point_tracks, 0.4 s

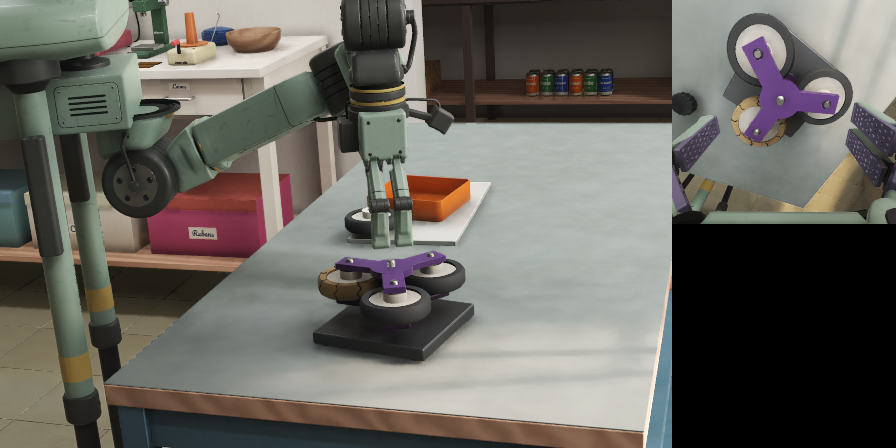R 57 6 1319, 6 95 31, 10 31 -95, 120. Base. Camera 543, -7 -95 -30
0: (378.3, 128.5, 1.282)
1: (375.6, 210.2, 1.385)
2: (392.2, 247.0, 1.253)
base: (0.000, 0.000, 0.000)

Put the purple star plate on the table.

0: (381.4, 134.6, 1.267)
1: (385.5, 217.3, 1.370)
2: (391.2, 254.8, 1.237)
